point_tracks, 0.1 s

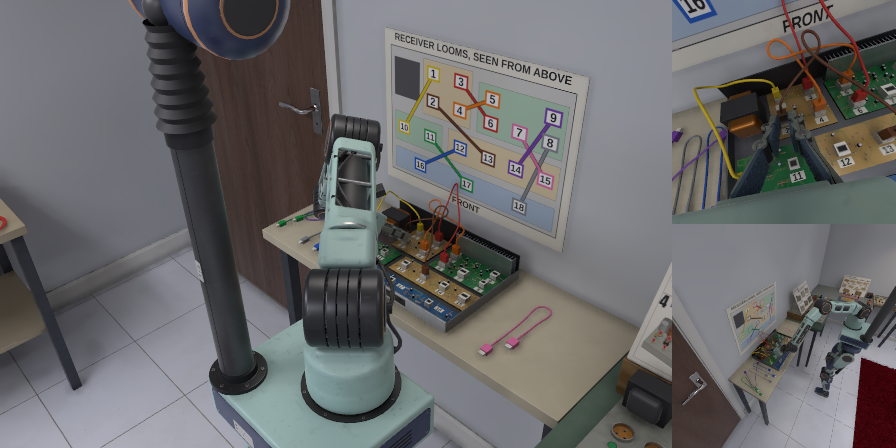R 165 26 1659, 66 27 70, 60 38 -71, 15. Base. Camera 991, -6 -84 -55
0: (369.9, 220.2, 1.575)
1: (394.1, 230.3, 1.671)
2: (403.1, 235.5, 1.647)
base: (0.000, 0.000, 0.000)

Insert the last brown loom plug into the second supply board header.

0: (370.9, 224.0, 1.581)
1: (396.5, 235.5, 1.673)
2: (401.8, 238.6, 1.659)
